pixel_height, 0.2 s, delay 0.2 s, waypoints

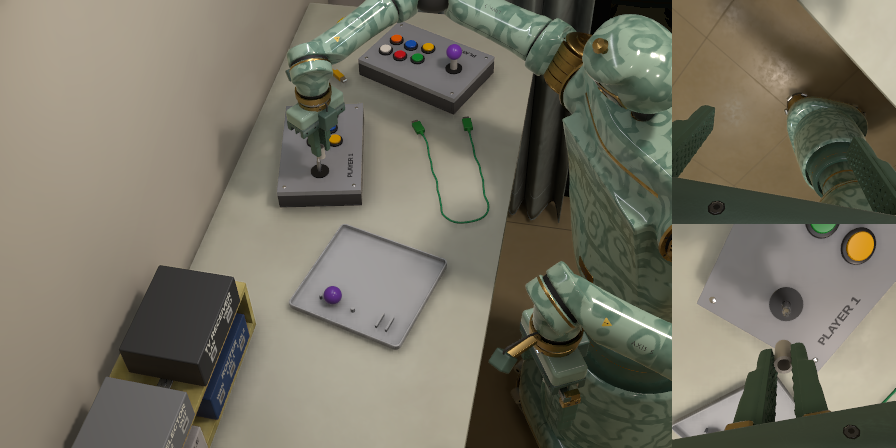R -134 1284 1333, 0 100 -1, 72 1 69, 14. L 206 1158 690, 0 100 0, -26 0 97, 110. Base. Camera 1426, -6 75 66, 100 8 0

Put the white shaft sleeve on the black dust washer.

R315141138501500501493 L545385269 B500500500
